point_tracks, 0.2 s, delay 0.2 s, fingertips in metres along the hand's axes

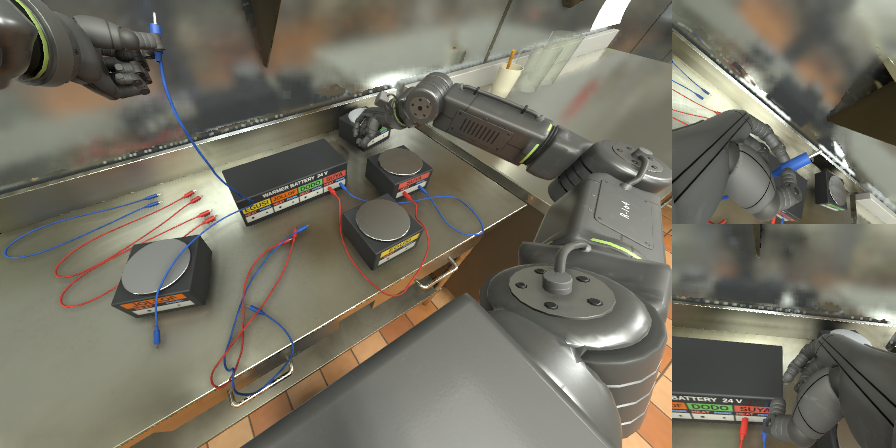R 50 -209 605, -54 58 61, -18 -79 59, 10, tips 15 24 90, 15 56 91, 6 37 63, -8 34 55, -18 33 50. L -214 -214 299, 64 -41 65, 75 14 -65, 0, tips 15 -29 91, 17 -47 92, 6 -37 53, -8 -36 47, -18 -35 43. Base. Head -30 51. Camera 554, 0 -62 -78
0: (386.9, 96.6, 0.532)
1: (356.3, 143.3, 0.596)
2: (353.5, 136.3, 0.614)
3 thumb: (0.015, 0.024, 0.090)
4 index: (0.015, 0.056, 0.091)
5 middle: (0.006, 0.037, 0.063)
6 ring: (-0.008, 0.034, 0.055)
7 little: (-0.018, 0.033, 0.050)
10: (18.1, 43.1, 0.221)
11: (164.9, 47.4, 0.293)
12: (160.3, 52.9, 0.306)
13 thumb: (0.015, -0.029, 0.091)
14 index: (0.017, -0.047, 0.092)
15 middle: (0.006, -0.037, 0.053)
16 ring: (-0.008, -0.036, 0.047)
17 little: (-0.018, -0.035, 0.043)
base: (0.000, 0.000, 0.000)
head: (-0.530, 0.894)

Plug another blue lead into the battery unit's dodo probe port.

7 little: (-0.018, 0.033, 0.051)
10: (124.4, 89.0, 0.296)
11: (218.8, 85.0, 0.373)
12: (213.1, 89.5, 0.386)
13 thumb: (0.016, -0.038, 0.086)
14 index: (0.017, -0.038, 0.087)
15 middle: (0.006, -0.037, 0.054)
